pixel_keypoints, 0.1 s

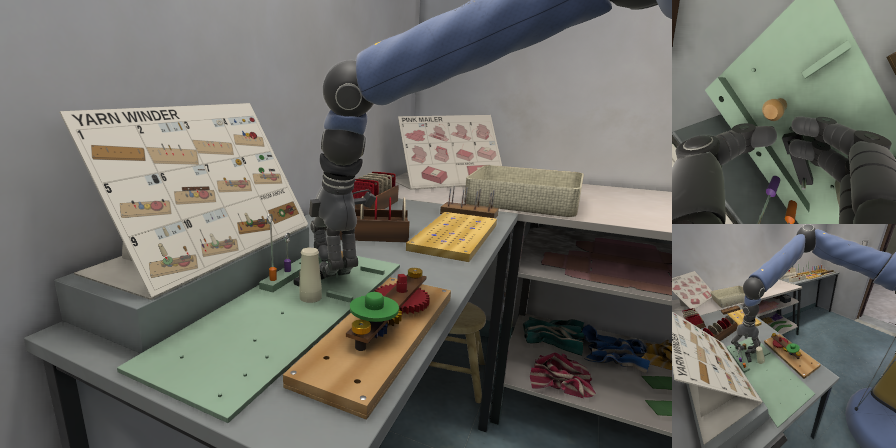R -17 82 916, -11 85 52, 38 52 -77, 15, tips 0 -20 159, 15 18 160, -15 17 160. Base. Camera 373, 0 -96 -29

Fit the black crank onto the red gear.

R497487497490553502496571495t500500500i500500500m500506504 B500500500
